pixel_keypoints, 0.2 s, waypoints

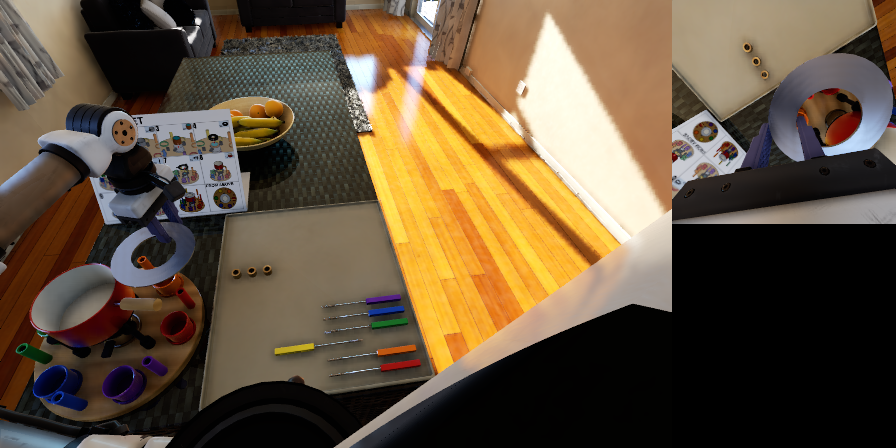R -332 9 609, 1 65 76, -18 75 -64, 35. Base. Camera 1432, 0 -65 -76

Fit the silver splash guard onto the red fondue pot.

R272452459315507459300531472 B500500500
